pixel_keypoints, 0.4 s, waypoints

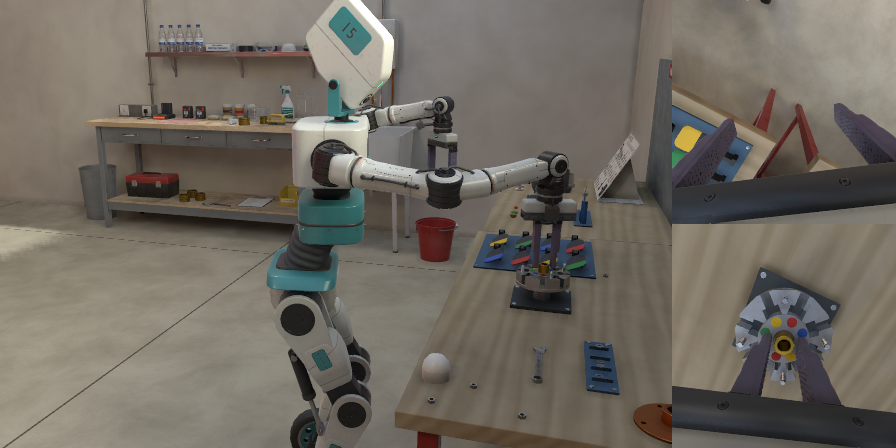R 541 100 1730, 0 97 26, 100 1 -5, 32. L 373 -160 2365, 1 96 26, -36 -24 90, 128. Base. Camera 651, -1 -97 -26

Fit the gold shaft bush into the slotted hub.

R709482498695549498716549498 L604381500
